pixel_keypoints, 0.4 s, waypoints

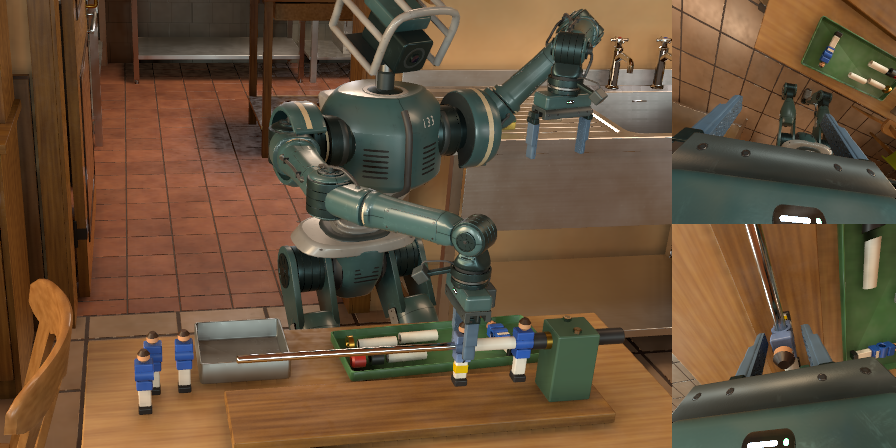R 222 211 1704, -4 92 39, -20 -39 90, 48. L 447 -151 1983, -5 92 39, -91 12 -39, 110. Base. Camera 984, 5 -92 -39

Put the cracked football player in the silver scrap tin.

R631589501631696501619668501 L725303500 B500500500
